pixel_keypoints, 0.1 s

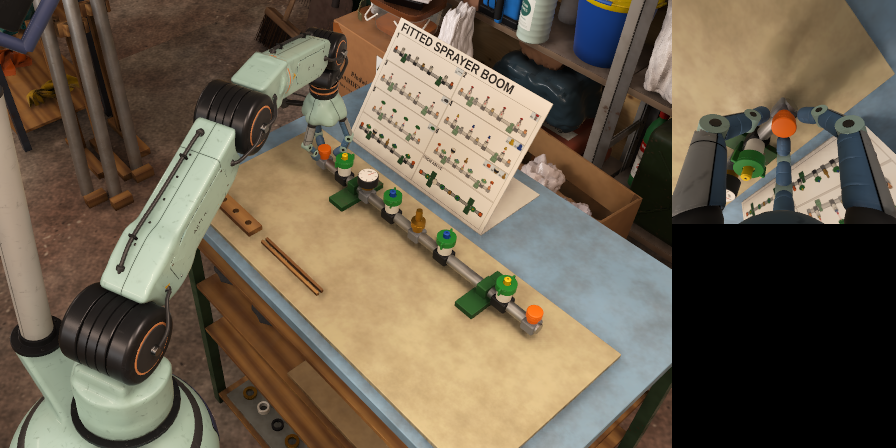R -25 -165 1616, 0 71 71, 64 -54 54, 37, tips 0 -27 146, 22 13 146, -23 13 146. Base. Camera 1104, 0 -70 -71

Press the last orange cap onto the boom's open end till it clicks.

R487314495478392494497371497t500499501i503501501m499501500
